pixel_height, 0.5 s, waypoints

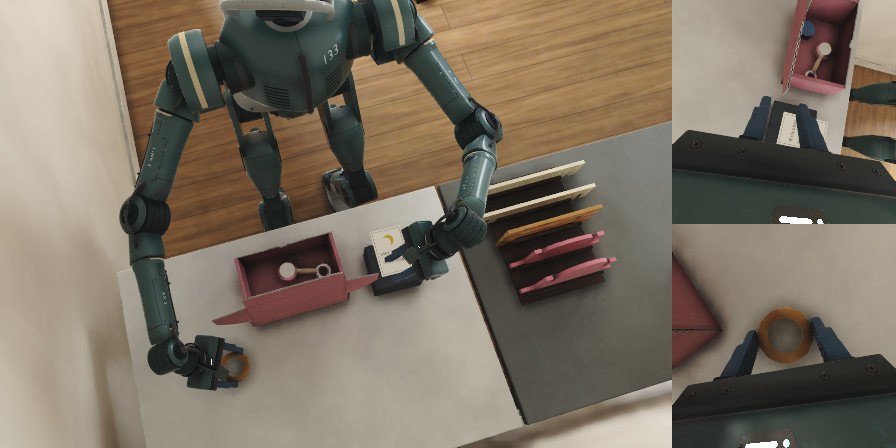R -235 1342 100, 49 87 -3, -11 3 -99, 67. L 122 1163 289, -55 82 -16, -28 0 96, 34. Base. Camera 1381, 0 95 32, 100 0 0

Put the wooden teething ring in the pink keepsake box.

R208327083506533506495 L394267218500500500500 B499500500
